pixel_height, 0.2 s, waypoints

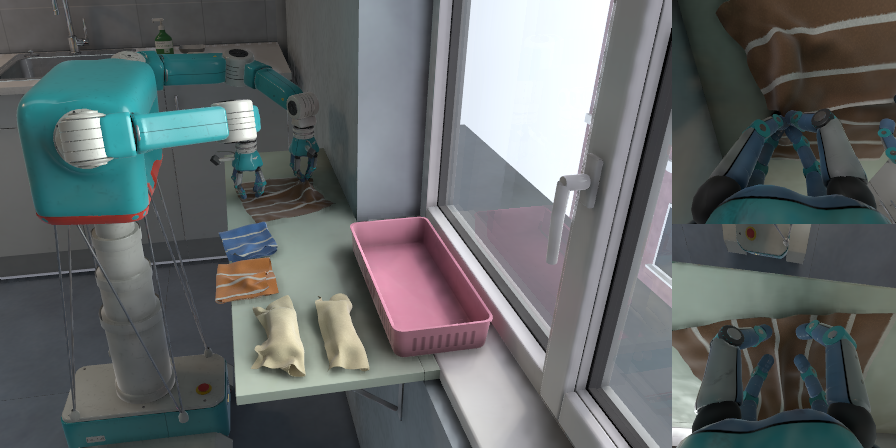R -254 739 1600, 0 100 -1, 48 1 88, 39, tips 0 -26 123, 27 0 123, 0 26 123, -26 0 123. L -96 715 1644, -1 100 -1, -49 -1 -87, 5, tips 0 11 121, 1 0 123, 0 -7 122, -11 0 121. Base. Camera 768, 0 47 88, 100 1 0

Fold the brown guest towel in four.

R249194018500500500501i501500500m500500500r500500500 L303177050500500500495t500482488i472500474m500529476r528500481 B500500500
